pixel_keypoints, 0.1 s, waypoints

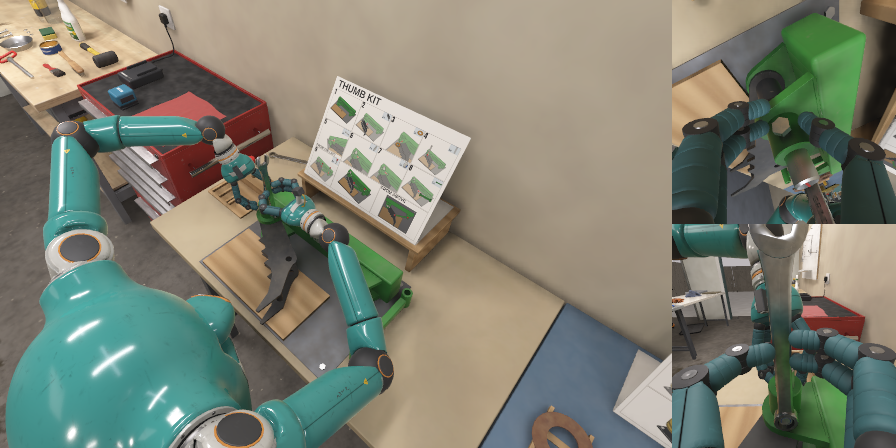R -174 -92 985, -73 -53 43, 69 -57 45, 11, tips 0 -16 130, 12 12 132, -12 12 131. L -218 -69 1083, 42 71 56, 86 -52 1, 26, tips 0 22 146, 12 -21 146, -12 -22 147. Base. Camera 900, 0 -66 -75

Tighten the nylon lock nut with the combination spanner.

R464482500430450503436443498t500514491i500488492m500490495 L400413499430457499418468499t500494500i500505500m500505500 B500500500
